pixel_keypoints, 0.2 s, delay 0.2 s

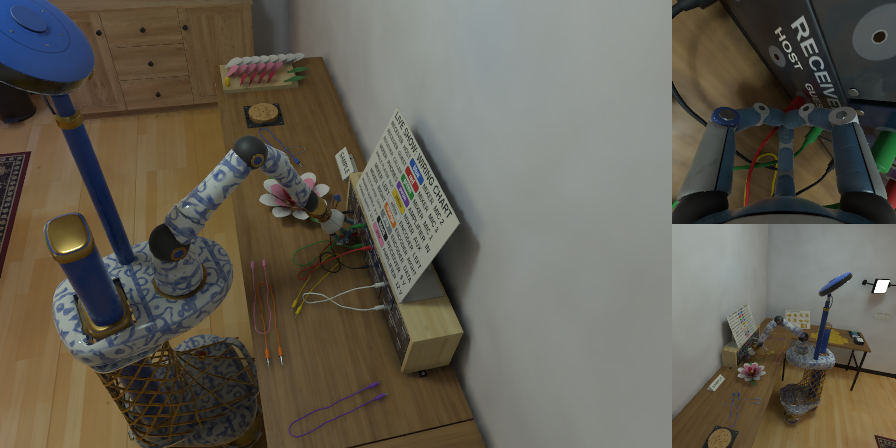R 47 40 1842, 56 47 68, 55 40 -73, 0, tips 0 -8 134, 6 4 130, -7 7 134. Base. Camera 1430, 5 -67 -74

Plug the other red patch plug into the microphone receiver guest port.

R496492501514514499515516503t500512491i490494492m515489487 B500500500
